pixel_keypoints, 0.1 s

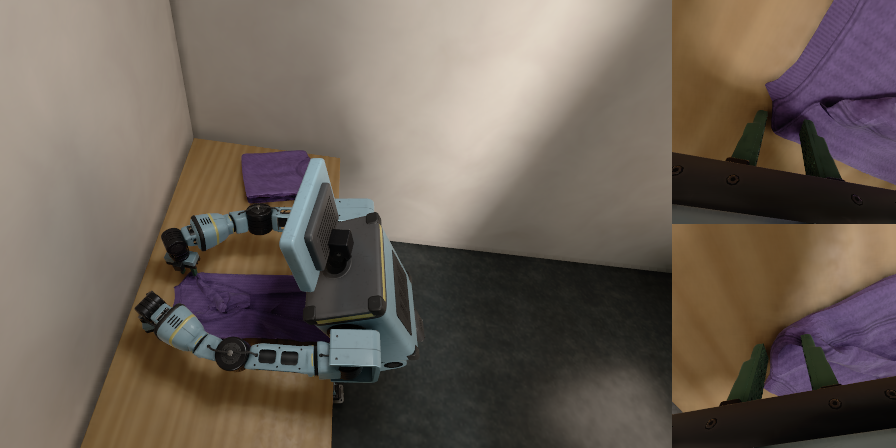R -571 185 1507, -5 60 80, 99 16 -6, 37. L -589 376 1379, -6 57 82, 95 -22 23, 37. Base. Camera 1436, 16 -58 -80

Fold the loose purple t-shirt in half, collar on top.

R346548507 L324639505
